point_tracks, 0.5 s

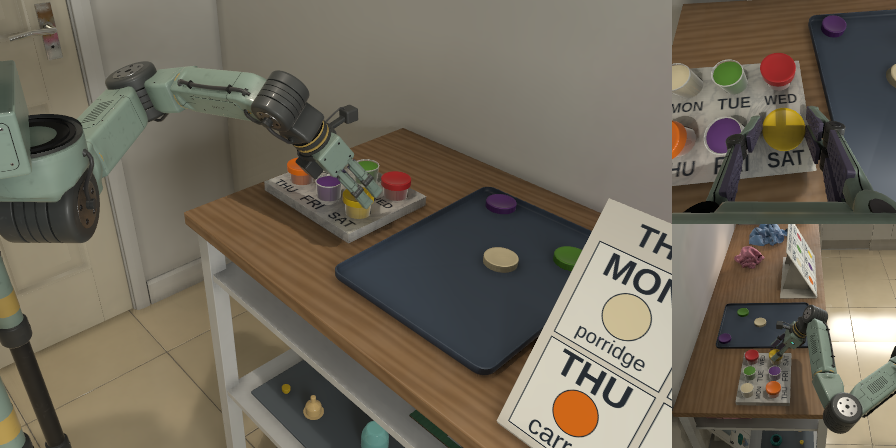R 38 -67 1128, 49 48 73, 58 44 -68, 55. Base. Camera 629, 0 -84 -54
0: (321.8, 147.6, 1.041)
1: (343.7, 177.4, 1.154)
2: (369.1, 194.1, 1.102)
base: (0.000, 0.000, 0.000)

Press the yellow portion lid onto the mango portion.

0: (321.9, 150.0, 1.043)
1: (345.6, 180.9, 1.152)
2: (366.9, 195.0, 1.109)
